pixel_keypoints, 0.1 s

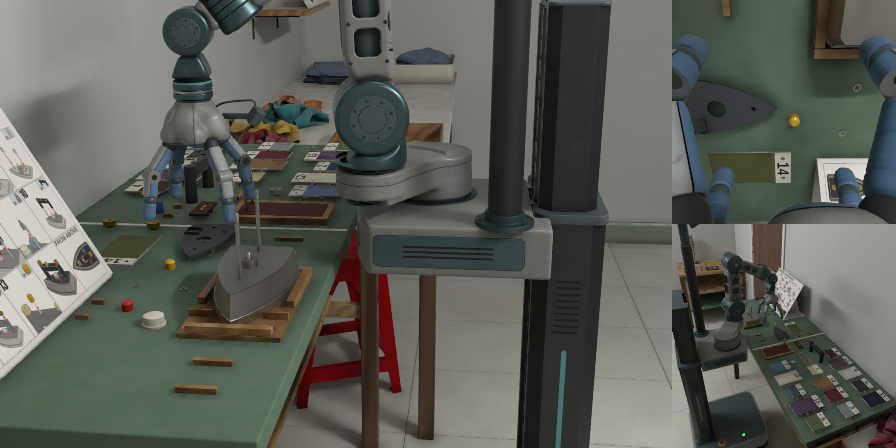R -212 -37 1384, 2 95 31, -81 20 -56, 158, tips 0 -88 158, 88 0 157, 0 88 157, -88 0 158. Base. Camera 493, -2 -95 -31

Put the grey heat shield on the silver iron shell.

R360357544412449542313480544t500500500i501500500m500501500r500500500 B500500500
